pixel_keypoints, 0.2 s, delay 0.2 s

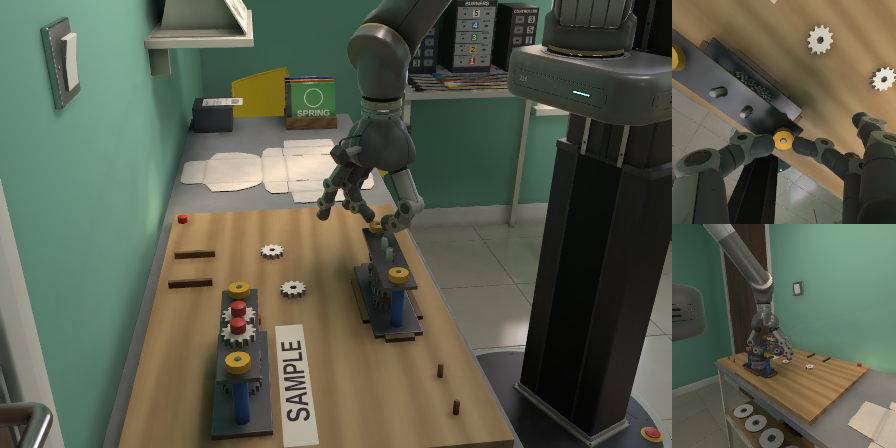R 67 -2 1027, 0 90 43, -69 -31 66, 20, tips 0 -23 158, 30 96 176, 0 20 161, -30 98 175. Base. Camera 555, 0 -90 -43

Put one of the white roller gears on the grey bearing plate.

R543380495553495489527479501t500491500i500520488m500510500r500519488 B500500500
